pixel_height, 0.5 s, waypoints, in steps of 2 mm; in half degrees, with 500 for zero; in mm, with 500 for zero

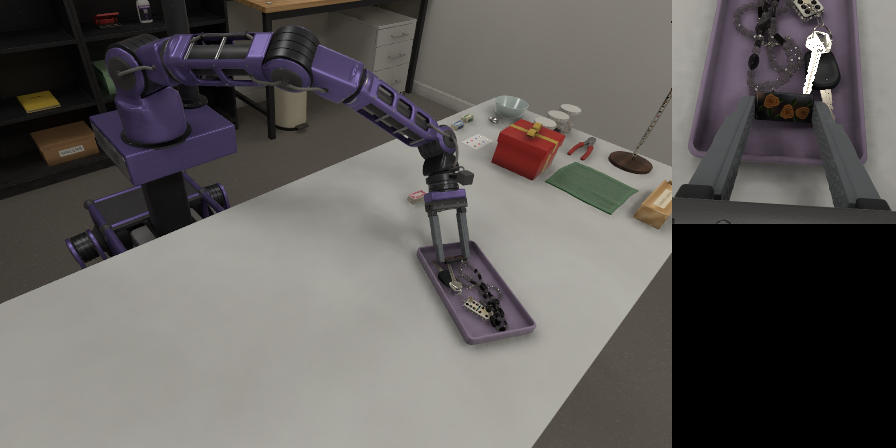R 287 597 635, 17 71 -68, -97 0 -24, 48. Camera 1370, 4 64 77, 100 -6 0

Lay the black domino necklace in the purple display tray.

R452254386500500500493
